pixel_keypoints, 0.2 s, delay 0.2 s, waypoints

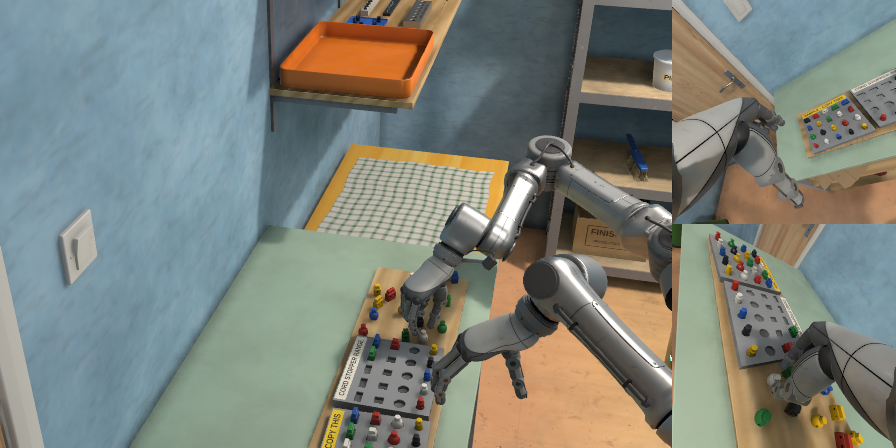R 183 215 1853, -1 87 50, -85 26 -46, 12, tips 15 30 134, 17 71 136, 7 46 80, -11 44 72. L 219 248 1339, 0 87 50, 100 1 -2, 104, tips 9 10 133, 25 -112 135, 6 -113 135, -11 -113 131. Base. Camera 1164, 1 -86 -50

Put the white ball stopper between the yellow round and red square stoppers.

R589586502590655501583659504t502508500i501488500m500500499r500500500 L649647500 B500500500
